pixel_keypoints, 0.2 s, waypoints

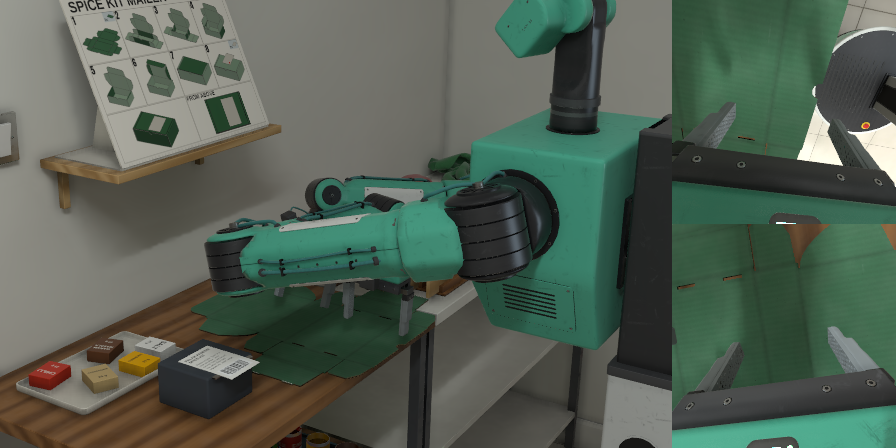R -68 145 2056, -23 97 -6, -85 -17 50, 100. L 75 180 1932, -5 94 34, 84 22 -49, 110. Base. Camera 1652, 1 -95 -31

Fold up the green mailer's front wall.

R479544506490640506442621506 L542584507567685507508656506 B500500500
